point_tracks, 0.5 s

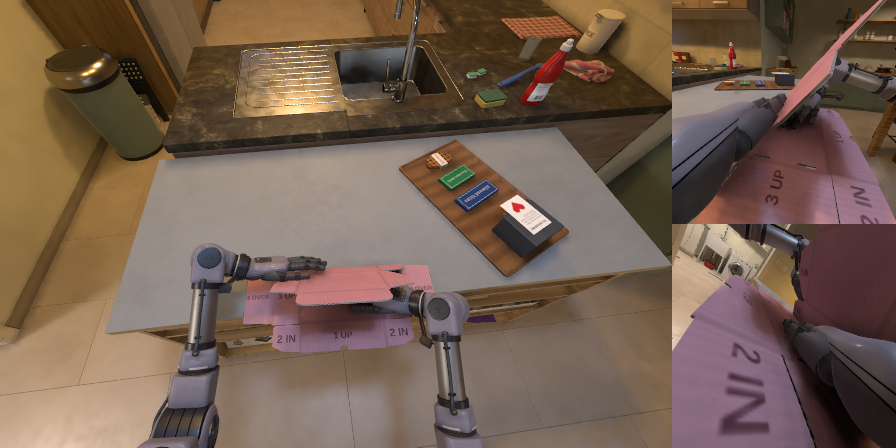R 94 226 755, -36 37 86, -87 -48 -15, 30, tips 55 104 74, 30 144 96, 5 154 101, -20 145 97, -44 121 85. L -105 180 690, 49 78 38, -81 57 -12, 30, tips 58 -103 74, 30 -143 97, 5 -153 102, -20 -144 98, -44 -120 88. Base. Head 0 58. Camera 1550, 0 -53 -85
0: (391.5, 298.1, 0.652)
1: (376.1, 307.5, 0.759)
2: (360.9, 299.8, 0.751)
3: (0.055, 0.104, 0.074)
4: (0.030, 0.144, 0.096)
5: (0.005, 0.154, 0.101)
6: (-0.020, 0.145, 0.097)
7: (-0.044, 0.121, 0.085)
10: (266.2, 258.9, 0.644)
11: (285.8, 299.1, 0.687)
12: (302.0, 287.4, 0.693)
13: (0.058, -0.103, 0.074)
14: (0.030, -0.143, 0.097)
15: (0.005, -0.153, 0.102)
16: (-0.020, -0.144, 0.098)
17: (-0.044, -0.120, 0.088)
base: (0.000, 0.000, 0.000)
head: (0.000, 1.013)

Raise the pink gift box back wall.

0: (389.4, 299.8, 0.660)
1: (374.7, 309.4, 0.765)
2: (364.0, 304.3, 0.761)
4: (0.029, 0.134, 0.106)
5: (0.005, 0.141, 0.114)
6: (-0.019, 0.137, 0.106)
7: (-0.044, 0.122, 0.085)
10: (269.9, 232.0, 0.685)
11: (287.0, 265.6, 0.754)
12: (302.0, 256.9, 0.752)
13: (0.054, -0.105, 0.074)
17: (-0.044, -0.122, 0.085)
